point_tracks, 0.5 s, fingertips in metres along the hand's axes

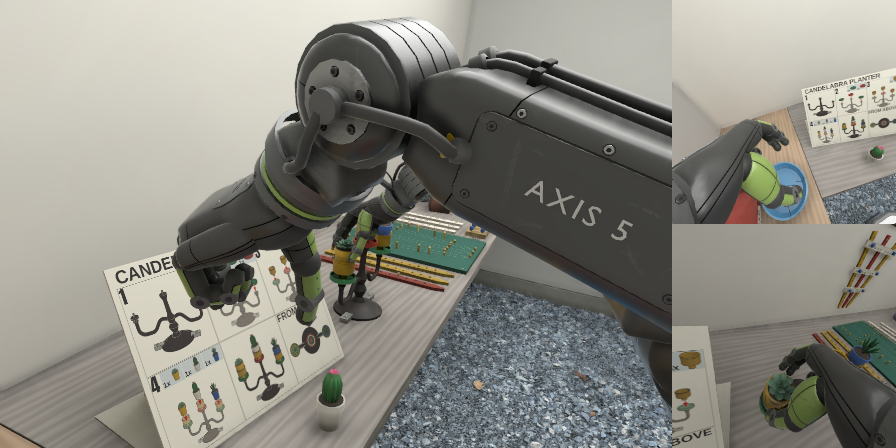R 21 53 1072, -45 89 14, -34 -31 89, 59, tips 15 10 125, 24 84 126, 7 84 125, -10 40 66, -22 40 58. L -61 60 417, 5 79 61, 93 19 -32, 62, tips 15 -8 124, 24 -86 126, 6 -85 126, -10 -40 66, -22 -39 60. Base. Camera 545, 9 -95 -29
0: (371.4, 196.9, 1.055)
1: (352.2, 255.3, 1.037)
2: (338.5, 241.9, 1.107)
3 thumb: (0.015, 0.010, 0.125)
4 index: (0.024, 0.084, 0.126)
5 middle: (0.007, 0.084, 0.125)
6 ring: (-0.010, 0.040, 0.066)
7 little: (-0.022, 0.040, 0.058)
10: (235.0, 171.1, 0.344)
11: (306.2, 309.5, 0.404)
12: (216.7, 286.0, 0.430)
13 thumb: (0.015, -0.008, 0.124)
14 index: (0.024, -0.086, 0.126)
15 middle: (0.006, -0.085, 0.126)
16 ring: (-0.010, -0.040, 0.066)
17 little: (-0.022, -0.039, 0.060)
base: (0.000, 0.000, 0.000)

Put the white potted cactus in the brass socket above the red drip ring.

0: (384.6, 172.4, 1.031)
1: (366.8, 232.2, 1.009)
2: (349.5, 219.6, 1.081)
3 thumb: (0.015, 0.008, 0.125)
4 index: (0.024, 0.086, 0.126)
5 middle: (0.007, 0.086, 0.125)
6 ring: (-0.010, 0.041, 0.065)
7 little: (-0.021, 0.039, 0.059)
10: (235.2, 171.1, 0.344)
11: (306.3, 309.4, 0.404)
12: (216.8, 285.9, 0.430)
17 little: (-0.021, -0.039, 0.059)
